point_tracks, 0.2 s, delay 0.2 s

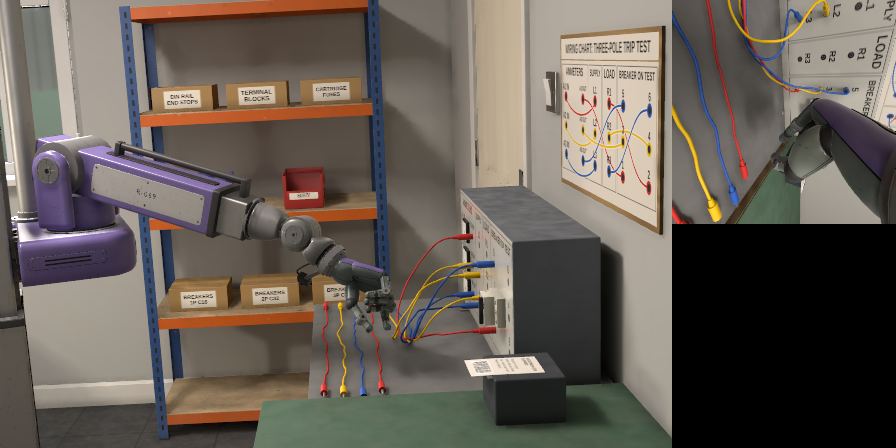R 77 187 1701, 22 83 -51, 95 -5 32, 6, tips 15 30 121, 15 65 123, 6 36 87, -9 31 78, -18 32 70. Base. Camera 1391, -5 -98 -18
0: (361.5, 268.4, 1.762)
1: (370.2, 324.2, 1.696)
2: (383.0, 323.0, 1.705)
3: (0.015, 0.030, 0.121)
4: (0.015, 0.065, 0.123)
5: (0.006, 0.036, 0.087)
6: (-0.009, 0.031, 0.078)
7: (-0.018, 0.032, 0.070)
base: (0.000, 0.000, 0.000)

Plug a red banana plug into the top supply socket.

0: (374.6, 300.0, 1.708)
1: (372.0, 359.8, 1.644)
2: (385.9, 359.4, 1.645)
3: (0.015, 0.031, 0.122)
4: (0.015, 0.066, 0.123)
6: (-0.009, 0.031, 0.077)
7: (-0.018, 0.032, 0.071)
